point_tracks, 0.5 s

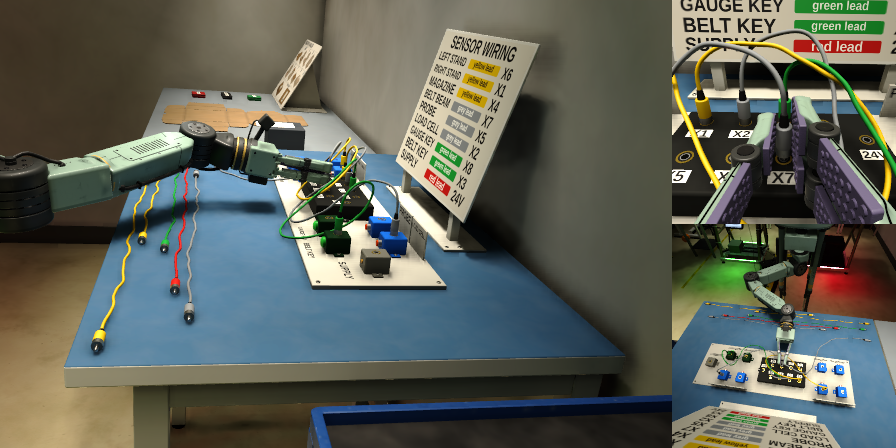R -31 -104 1299, 95 18 26, 19 32 -93, 11. Base. Camera 397, 9 -94 -32
0: (259.8, 157.6, 1.268)
1: (318.1, 168.3, 1.314)
2: (320.8, 172.3, 1.285)
base: (0.000, 0.000, 0.000)

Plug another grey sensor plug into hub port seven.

0: (259.9, 164.4, 1.272)
1: (318.3, 176.2, 1.313)
2: (320.0, 178.8, 1.295)
